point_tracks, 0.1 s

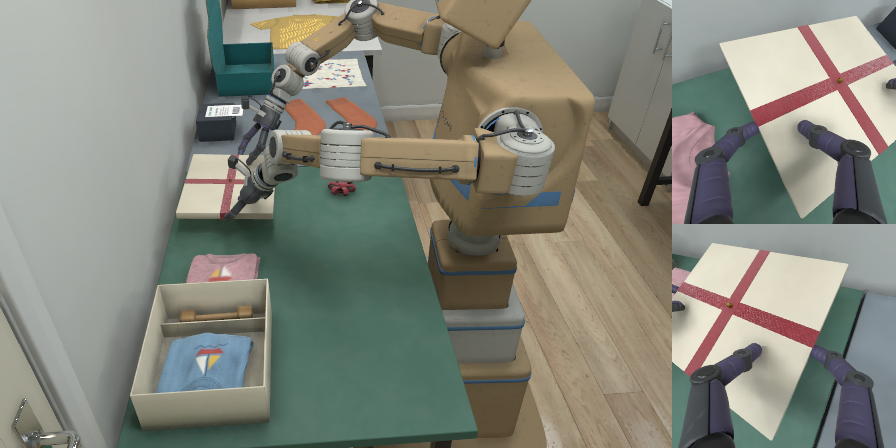R -246 -183 1591, -49 87 8, -45 -34 83, 56, tips 0 -34 146, 0 38 147. L -240 -47 1410, -53 35 77, 40 -70 59, 44, tips 0 24 144, 0 -36 146. Base. Camera 1694, -1 -80 -60
0: (266.1, 117.3, 1.581)
1: (249.4, 159.4, 1.560)
2: (240.4, 152.7, 1.622)
3: (0.000, -0.034, 0.146)
4: (0.000, 0.038, 0.147)
10: (256.8, 183.8, 1.317)
11: (242.3, 194.9, 1.429)
12: (229.2, 212.9, 1.391)
13: (0.000, 0.024, 0.144)
14: (0.000, -0.036, 0.146)
base: (0.000, 0.000, 0.000)

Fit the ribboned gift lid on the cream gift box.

0: (269.0, 114.4, 1.562)
1: (251.3, 156.2, 1.548)
2: (244.3, 151.4, 1.595)
4: (0.000, 0.017, 0.144)
10: (258.5, 179.6, 1.305)
11: (245.0, 190.9, 1.418)
12: (231.6, 208.7, 1.382)
13: (0.000, 0.029, 0.145)
14: (0.000, -0.030, 0.146)
